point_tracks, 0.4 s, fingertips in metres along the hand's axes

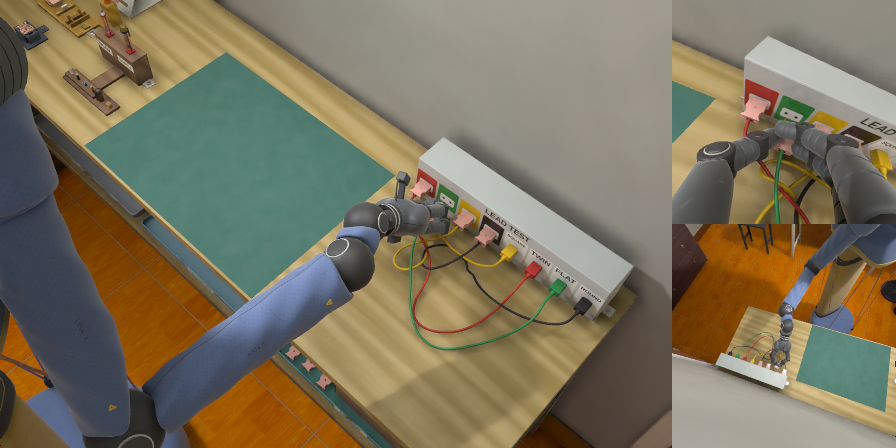R 190 -28 1465, 53 -11 84, 83 27 -49, 3, tips 0 -17 177, 15 -2 169, -15 20 176. Base. Camera 1261, 0 -56 -83
0: (401.9, 214.9, 1.364)
1: (423.3, 207.5, 1.470)
2: (433.6, 210.5, 1.459)
3 thumb: (0.000, -0.017, 0.177)
4 index: (0.015, -0.002, 0.169)
5 middle: (-0.015, 0.020, 0.176)
base: (0.000, 0.000, 0.000)

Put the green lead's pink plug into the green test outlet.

0: (405.6, 211.6, 1.371)
1: (427.0, 204.6, 1.477)
2: (435.8, 207.1, 1.467)
3 thumb: (0.000, -0.007, 0.173)
4 index: (0.015, -0.001, 0.169)
5 middle: (-0.016, 0.006, 0.171)
base: (0.000, 0.000, -0.001)
